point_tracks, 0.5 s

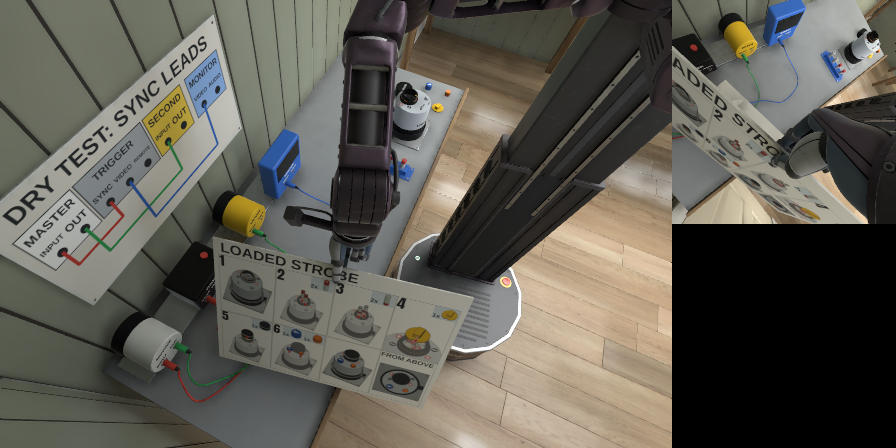R 3 80 583, -15 89 43, 12 -42 90, 0, tips 13 31 104, 20 41 105, 6 40 105, -9 36 47, -18 35 43. Base. Camera 1644, 5 -49 -87
0: (348.9, 204.9, 0.530)
1: (335.9, 276.4, 0.574)
2: (337.4, 269.6, 0.592)
3: (0.013, 0.031, 0.104)
4: (0.020, 0.041, 0.105)
5: (0.006, 0.040, 0.105)
6: (-0.009, 0.036, 0.047)
7: (-0.018, 0.035, 0.043)
base: (0.000, 0.000, 0.000)

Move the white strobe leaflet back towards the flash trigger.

0: (320.0, 203.5, 0.528)
1: (327.5, 275.9, 0.572)
2: (325.4, 269.0, 0.590)
3: (0.021, 0.073, 0.074)
4: (0.013, 0.020, 0.092)
5: (0.003, 0.019, 0.090)
7: (-0.018, 0.034, 0.044)
